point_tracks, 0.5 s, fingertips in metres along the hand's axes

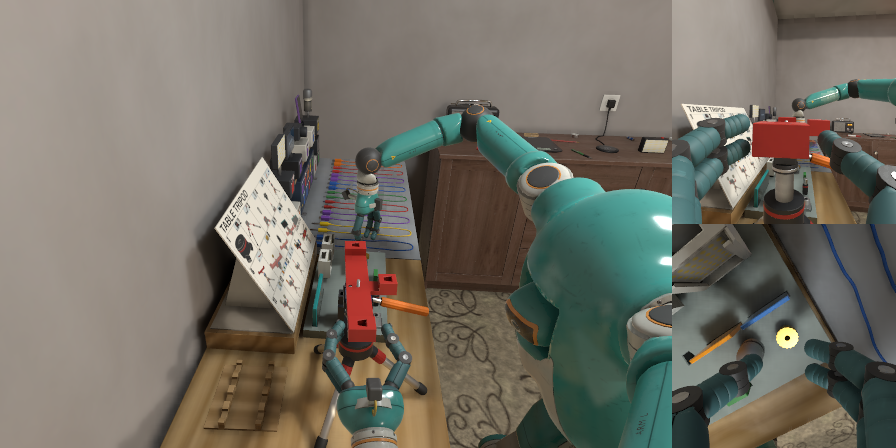R 85 39 1305, -1 88 47, 57 -39 73, 34, tips 0 -27 145, 12 25 146, -12 25 147. L 42 167 685, -5 -73 68, 100 0 7, 56, tips 0 37 145, 12 -36 146, -12 -36 146. Base. Camera 747, 1 -88 -47
0: (366.0, 199.0, 1.248)
1: (359.4, 240.3, 1.285)
2: (369.1, 232.7, 1.325)
3 thumb: (0.000, -0.027, 0.145)
4 index: (0.012, 0.025, 0.146)
5 middle: (-0.012, 0.025, 0.147)
10: (370.2, 412.8, 0.603)
11: (386.9, 332.2, 0.687)
12: (337.5, 333.0, 0.682)
13 thumb: (0.000, 0.037, 0.145)
14 index: (0.012, -0.036, 0.146)
15 middle: (-0.012, -0.036, 0.146)
base: (0.000, 0.000, 0.000)

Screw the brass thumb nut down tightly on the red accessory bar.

0: (365.8, 205.2, 1.258)
1: (359.2, 246.0, 1.295)
2: (368.8, 238.2, 1.335)
3 thumb: (0.000, -0.026, 0.146)
5 middle: (-0.012, 0.026, 0.147)
10: (370.3, 412.1, 0.604)
11: (386.4, 331.5, 0.689)
12: (336.8, 332.6, 0.683)
